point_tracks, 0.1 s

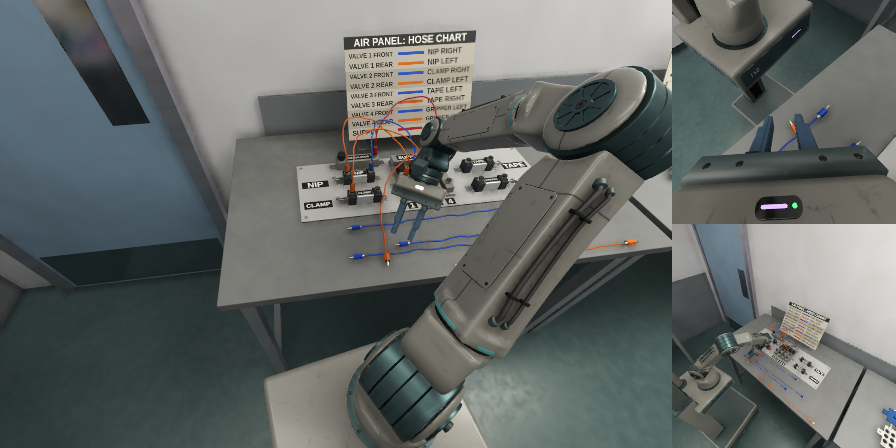R 156 18 691, -33 93 19, -87 -37 31, 30. Base. Camera 656, 0 -64 -77
0: (422.0, 181.5, 0.669)
1: (412.4, 234.8, 0.683)
2: (392.2, 226.7, 0.699)
base: (0.000, 0.000, 0.000)

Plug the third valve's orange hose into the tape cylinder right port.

0: (399.6, 186.9, 0.706)
1: (404.3, 238.1, 0.712)
2: (383.4, 235.8, 0.718)
